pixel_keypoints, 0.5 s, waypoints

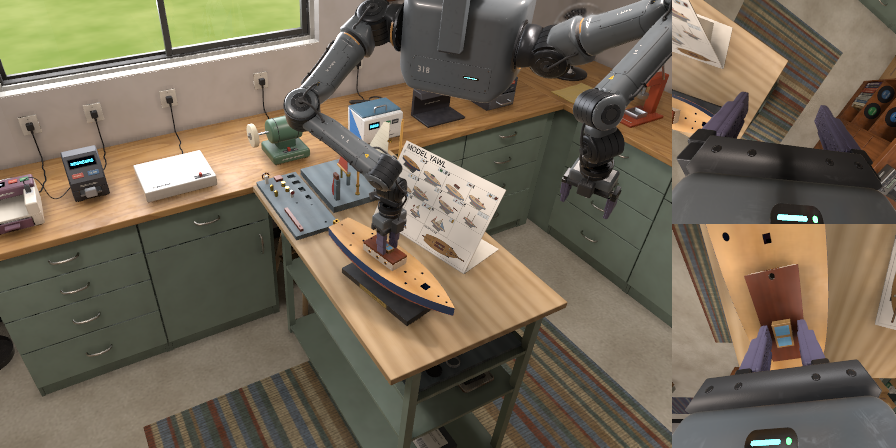R 153 65 1666, 0 80 60, 78 -38 50, 38. L 604 -50 1350, 20 57 80, 77 41 -49, 94. Base. Camera 1237, 0 -79 -61

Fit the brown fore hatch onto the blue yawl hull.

R549470497 L756420500771482500725454500 B500500500
